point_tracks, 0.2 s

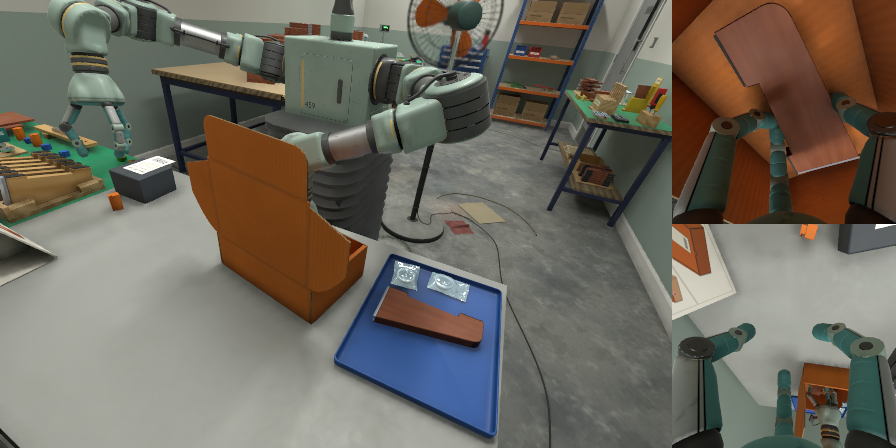R -491 -161 686, -1 95 32, 90 -14 41, 73, tips 0 -45 147, 38 22 147, -38 22 147. L -88 76 708, -8 84 54, -62 39 -68, 43, tips 0 63 145, 14 -8 142, 1 -9 144. Base. Camera 476, 8 -83 -55
0: (94.5, 88.6, 0.647)
1: (81.3, 149.5, 0.667)
2: (132.9, 147.8, 0.705)
3: (0.000, -0.045, 0.147)
4: (0.038, 0.022, 0.147)
5: (-0.038, 0.022, 0.147)
10: (296.1, 211.0, 0.643)
11: (285.4, 263.7, 0.687)
12: (305.2, 250.8, 0.730)
13: (0.000, 0.063, 0.145)
14: (0.014, -0.008, 0.142)
15: (0.001, -0.009, 0.144)
base: (0.000, 0.000, 0.000)

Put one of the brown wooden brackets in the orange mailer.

0: (94.6, 88.6, 0.647)
1: (81.3, 149.6, 0.667)
2: (133.1, 147.9, 0.705)
4: (0.039, 0.023, 0.147)
5: (-0.038, 0.023, 0.147)
10: (296.6, 211.3, 0.644)
11: (288.4, 262.3, 0.692)
12: (303.5, 252.5, 0.725)
13: (0.000, 0.049, 0.145)
14: (0.011, -0.003, 0.140)
15: (0.003, 0.001, 0.140)
base: (0.000, 0.000, 0.001)
